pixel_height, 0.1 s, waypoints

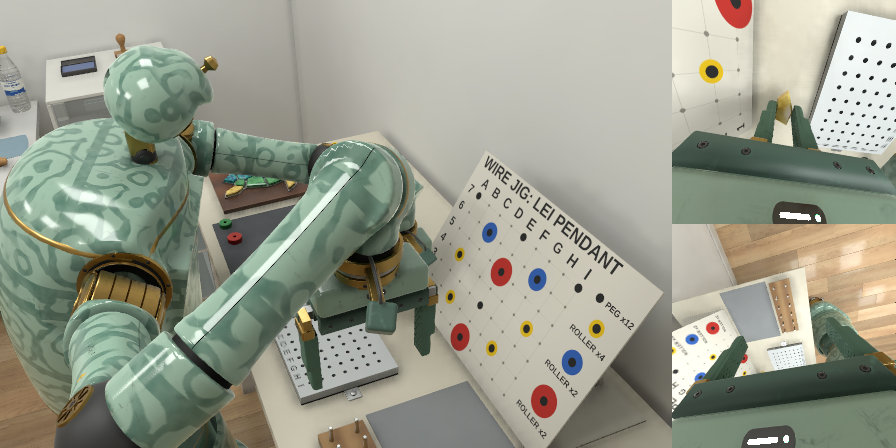R 8 499 483, 0 100 1, -94 1 -34, 110. L 68 756 878, 2 100 -1, -96 1 -27, 22. Base. Camera 812, -3 56 83, 100 5 0

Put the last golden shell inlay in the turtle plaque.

R368356314500500501500 L356244066499390502492 B500500500
